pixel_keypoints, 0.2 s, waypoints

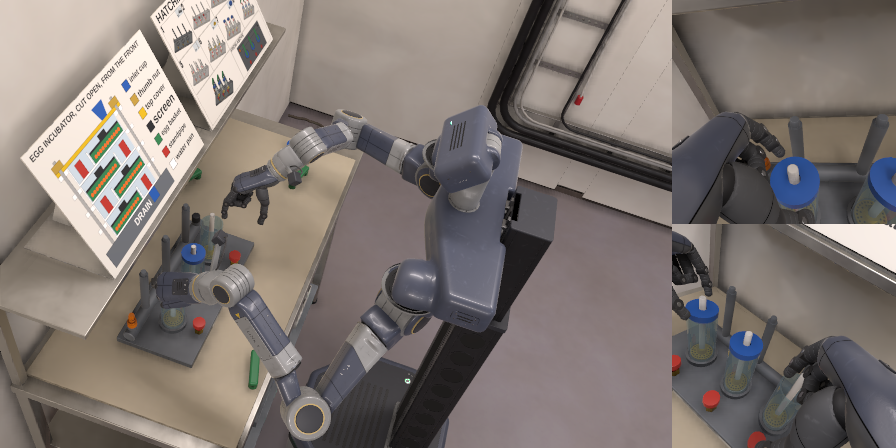R -223 -17 1660, -24 84 49, -97 -16 -21, 48, tips 15 4 125, 15 89 125, 6 43 74, -10 40 66, -21 39 60. L -357 139 1545, -21 19 96, 98 6 20, 40, tips 18 -9 125, 14 -85 126, 7 -44 66, -10 -42 58, -22 -41 52. Base. Camera 2344, 17 -64 -75

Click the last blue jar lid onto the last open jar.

R425411527427480522400468526t500500500i500500500m500500500r500500500l500500499 L347578483363592484332588484t498500500i501500500m500501507r500503504l501501506 B500500500
